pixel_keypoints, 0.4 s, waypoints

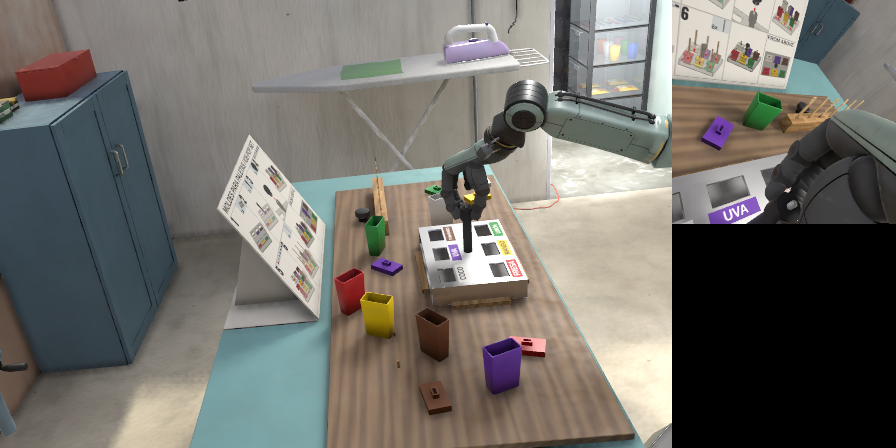R 263 -26 1294, 11 89 43, -62 -28 73, 16, tips 14 39 148, 32 72 149, 7 76 150, -14 52 68. Base. Camera 724, -12 -89 -44

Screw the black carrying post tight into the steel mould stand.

R627395501631481504627475498t512524492i496490496m500486494r500500500 B500500500
